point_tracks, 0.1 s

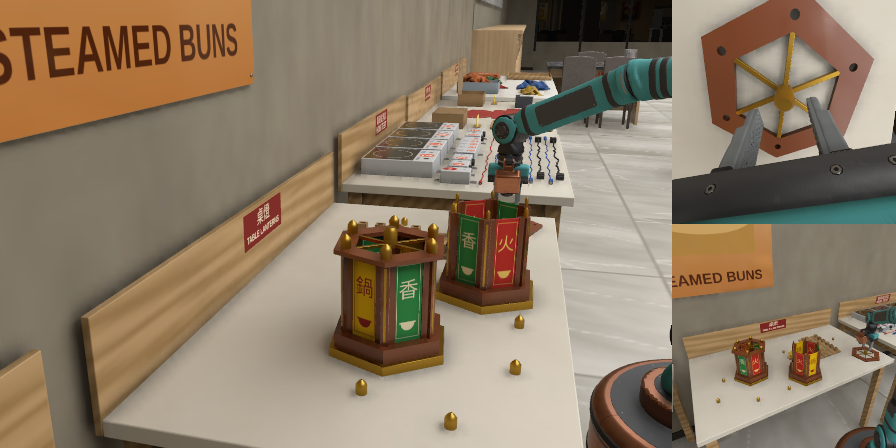R 492 -52 1923, 0 96 29, 96 7 -26, 46. Camera 580, 0 -96 -29
0: (507.9, 164.2, 1.888)
1: (493.3, 204.2, 1.931)
2: (516.8, 205.7, 1.914)

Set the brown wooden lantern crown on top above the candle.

0: (507.9, 165.4, 1.888)
1: (493.3, 205.3, 1.932)
2: (516.8, 206.8, 1.915)
